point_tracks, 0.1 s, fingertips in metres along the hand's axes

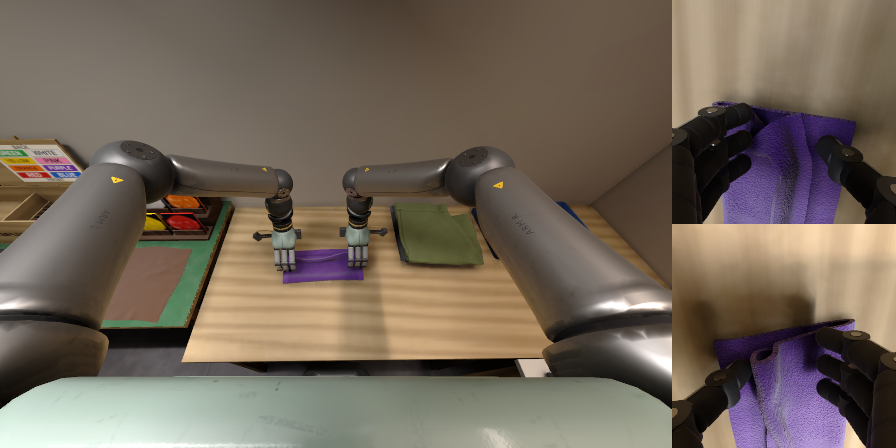R 69 116 793, 0 79 61, 5 61 -79, 50, tips 0 -35 145, 23 33 147, 0 33 147, -23 33 146. L -166 126 785, -1 79 61, -5 -61 79, 50, tips 0 35 145, 23 -33 146, 0 -33 147, -23 -33 147. Base. Head 0 52. Camera 1492, 0 -61 -79
0: (356.4, 229.4, 0.720)
1: (353.4, 248.8, 0.821)
2: (355.7, 263.1, 0.766)
3 thumb: (0.000, -0.035, 0.145)
4 index: (0.023, 0.033, 0.147)
5 middle: (0.000, 0.033, 0.147)
6 ring: (-0.023, 0.033, 0.146)
10: (283.1, 232.5, 0.712)
11: (288.8, 251.8, 0.812)
12: (286.4, 266.5, 0.757)
13 thumb: (0.000, 0.035, 0.145)
14 index: (0.023, -0.033, 0.146)
15 middle: (0.000, -0.033, 0.147)
16 ring: (-0.023, -0.033, 0.147)
base: (0.000, 0.000, 0.000)
head: (0.001, 0.908)

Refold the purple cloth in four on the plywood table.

0: (356.7, 228.4, 0.715)
1: (353.6, 247.8, 0.816)
2: (356.1, 262.2, 0.761)
3 thumb: (0.000, -0.034, 0.145)
6 ring: (-0.023, 0.034, 0.146)
10: (282.7, 231.4, 0.707)
11: (288.4, 250.9, 0.808)
12: (286.0, 265.7, 0.752)
15 middle: (0.000, -0.034, 0.147)
16 ring: (-0.023, -0.034, 0.147)
